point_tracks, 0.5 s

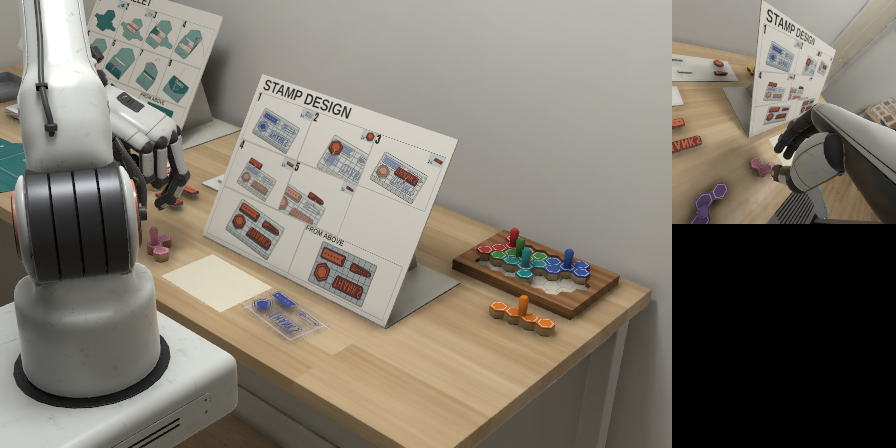R -306 -50 1597, -1 89 45, 98 10 -17, 20, tips 21 46 177, 34 87 178, 9 87 178, -14 57 94, -30 55 85. Base. Camera 802, 2 -89 -46
0: (144.6, 124.8, 1.544)
1: (138.9, 191.8, 1.601)
2: (161.7, 194.1, 1.594)
3: (0.021, 0.046, 0.177)
4: (0.034, 0.087, 0.178)
5: (0.009, 0.087, 0.178)
6: (-0.014, 0.057, 0.094)
7: (-0.030, 0.055, 0.085)
base: (0.000, 0.000, 0.000)

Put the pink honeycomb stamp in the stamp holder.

0: (144.3, 132.0, 1.550)
1: (137.8, 198.3, 1.607)
2: (160.6, 200.8, 1.600)
6: (-0.014, 0.057, 0.093)
7: (-0.031, 0.055, 0.085)
